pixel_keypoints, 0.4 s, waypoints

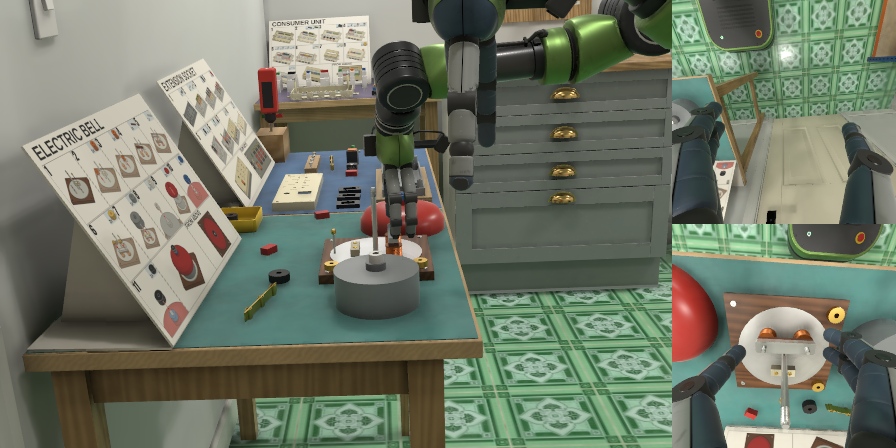R 94 -9 1232, 6 96 29, 10 28 -95, 86, tips 0 -52 145, 12 51 147, -12 51 147. L 107 -62 648, 6 95 29, -22 30 -93, 126, tips 0 75 145, 12 -74 147, -12 -74 147. Base. Camera 1255, -6 -95 -30

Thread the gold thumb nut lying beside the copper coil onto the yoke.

R563378482566483472565504496t500519500i500483500m500482500 B500500500
